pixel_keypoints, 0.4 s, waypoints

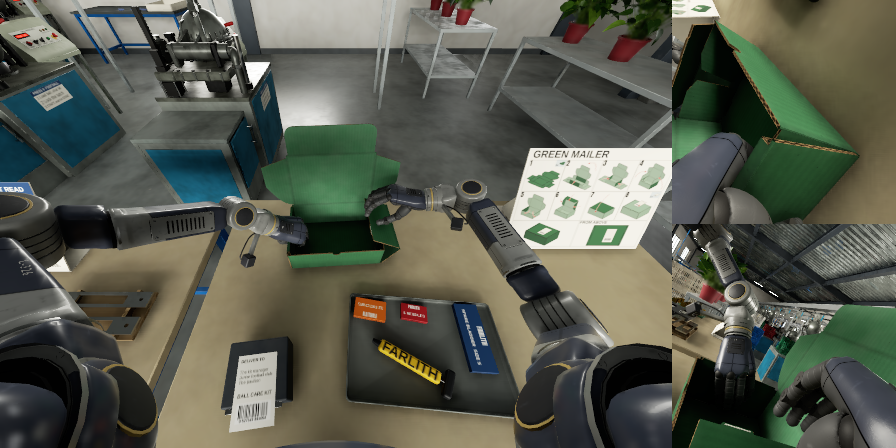R 108 -20 626, -65 50 58, -75 -57 -35, 30, tips 15 25 124, 21 70 125, 4 70 125, -12 70 122, -27 73 109. L -129 60 704, -9 32 94, -100 -5 -8, 3, tips 15 -33 123, 19 -51 124, 4 -51 124, -12 -52 120, -28 -51 109. Base. Head 0 50. Camera 1377, 0 -64 -77

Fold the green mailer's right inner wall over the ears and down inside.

R571448506544497500530475520t500499500i500500500m500500500r500500500l500500500 L455512503457528503461528502t505472488i500514494m500505498r500500500l500500500 B500500500
